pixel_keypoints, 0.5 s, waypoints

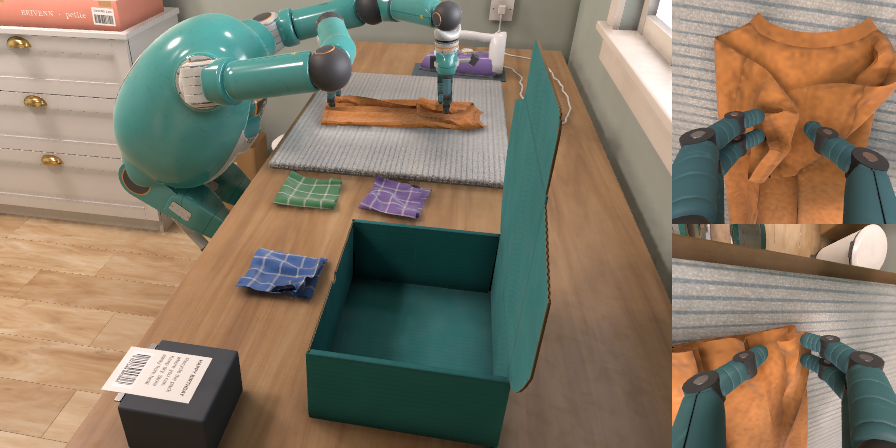R -8 -358 1673, 3 60 80, 9 -80 60, 32, tips 0 -25 145, 12 24 147, -12 24 146. L 298 -330 1600, 9 80 60, -10 60 -79, 39, tips 0 29 146, 12 -27 146, -12 -27 146. Base. Camera 1382, 0 -85 -53

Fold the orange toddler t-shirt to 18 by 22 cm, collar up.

R495259506497317507497302504t500499500i500500500m500500500 L609255500608326498607310502t500500500i500500500m500500500 B500500500
